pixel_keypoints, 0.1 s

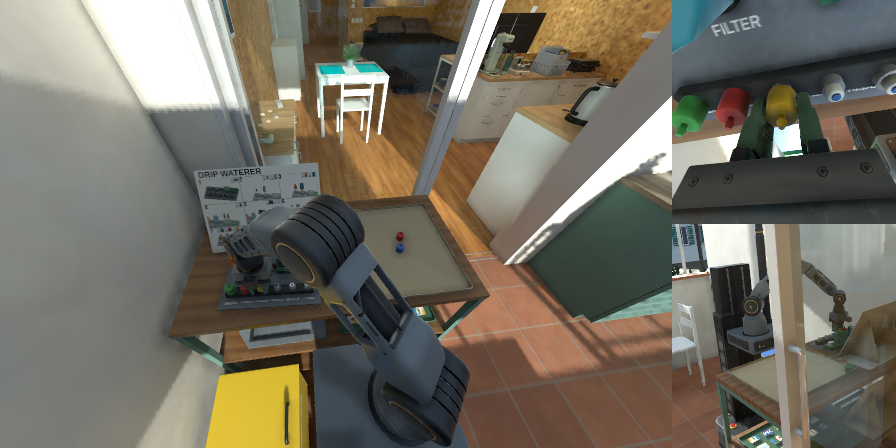R -234 192 687, 1 76 65, 100 -5 4, 27. Base. Head -7 47. Camera 693, 0 -68 -73

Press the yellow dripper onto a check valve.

R412558490420593500427592499 B500500500
